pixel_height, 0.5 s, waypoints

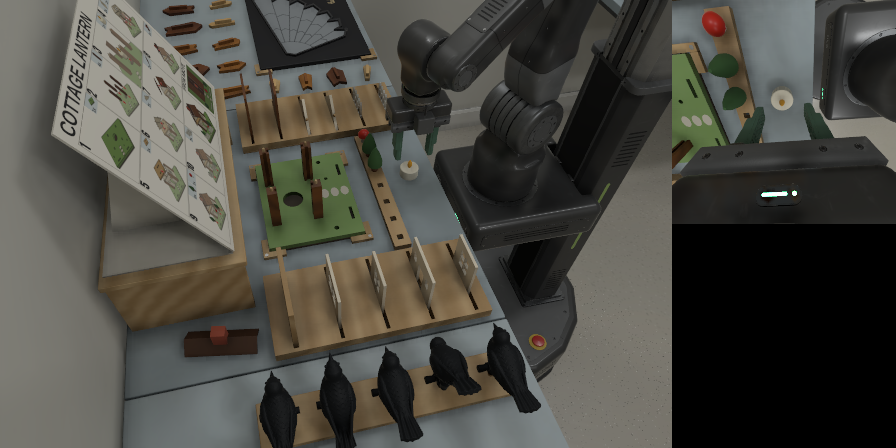R 142 695 755, 0 100 0, 98 0 21, 54. Base. Camera 763, -1 77 63, 100 2 0

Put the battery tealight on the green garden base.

R408165025500500500500 B500500500
